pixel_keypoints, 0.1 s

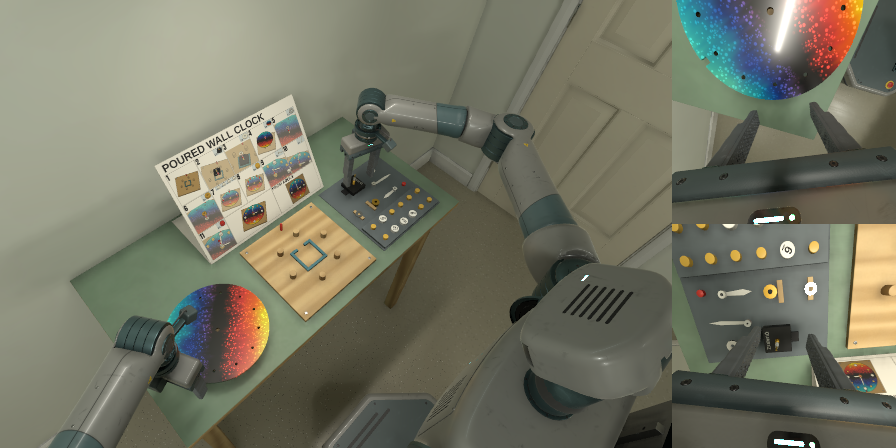R 67 -140 1227, -8 58 81, -85 38 -36, 72. L -322 335 861, -8 58 81, 94 31 -13, 80. Base. Camera 980, 8 -58 -81

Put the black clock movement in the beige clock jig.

R526382505533417506509434503 L332711500 B500500500
